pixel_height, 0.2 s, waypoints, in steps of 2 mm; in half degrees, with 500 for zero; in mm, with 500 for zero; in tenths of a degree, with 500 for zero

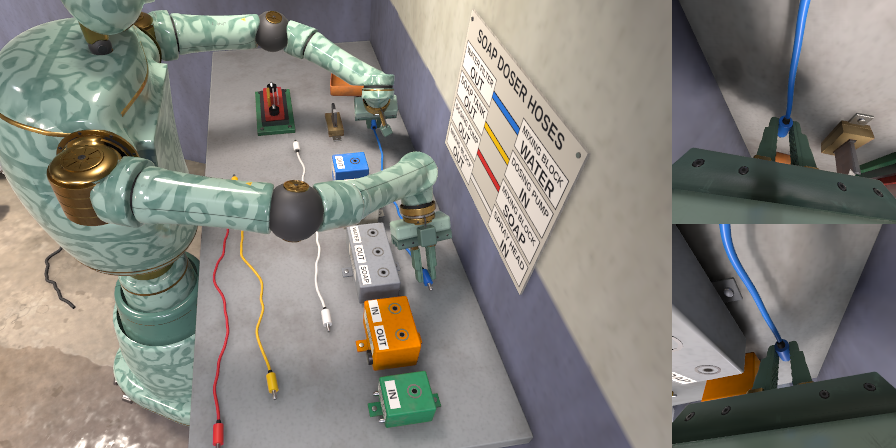R 182 788 596, 16 86 -48, 97 -4 24, 16. L 105 798 1137, 2 86 50, -100 5 -4, 16. Base. Camera 1690, 0 73 68, 100 0 0

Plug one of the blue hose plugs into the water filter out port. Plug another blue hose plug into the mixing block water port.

R425253475518502495484 L373112463484499489484 B500500500
